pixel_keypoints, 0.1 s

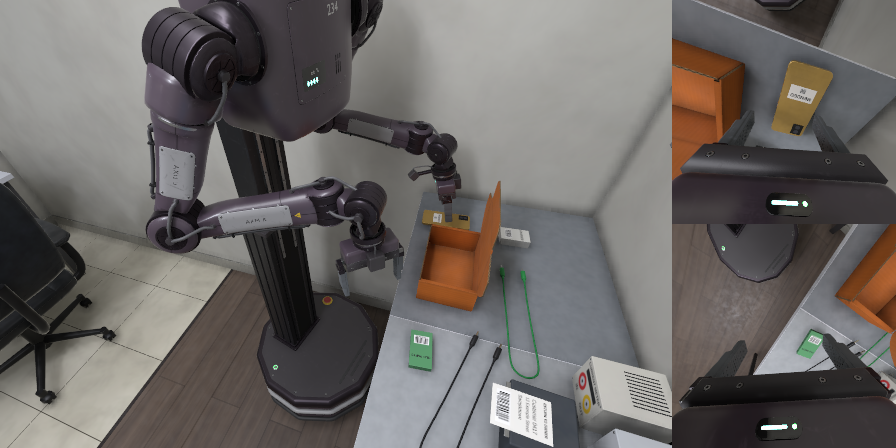R 79 125 736, 12 77 62, 95 -27 15, 110. L 345 -47 1047, 25 78 57, 12 -61 78, 84. Base. Camera 753, -5 -75 -66

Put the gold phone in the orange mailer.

R531522501 L608431522610464520609493528 B500500500
